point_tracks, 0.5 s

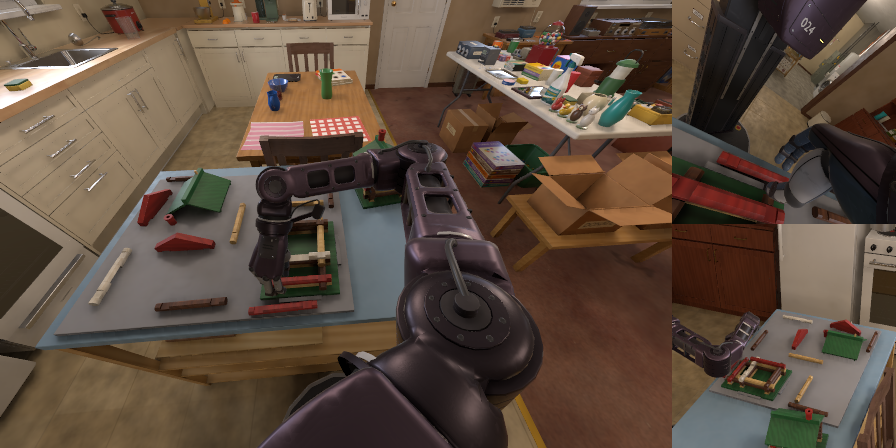R -112 119 470, 1 65 76, -19 75 -64, 22, tips 13 22 105, 20 57 106, 5 56 106, -8 34 56, -18 33 50. Base. Head -45 49. Camera 1356, 0 -65 -76
0: (268.5, 247.1, 0.379)
1: (285.0, 270.8, 0.483)
2: (278.2, 288.9, 0.457)
3: (0.013, 0.022, 0.105)
4: (0.020, 0.057, 0.106)
5: (0.005, 0.056, 0.106)
6: (-0.008, 0.034, 0.056)
7: (-0.018, 0.033, 0.050)
base: (0.000, 0.000, 0.000)
head: (-0.781, 0.856)

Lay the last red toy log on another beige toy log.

0: (274.4, 268.9, 0.388)
1: (286.3, 287.9, 0.492)
2: (285.6, 306.9, 0.464)
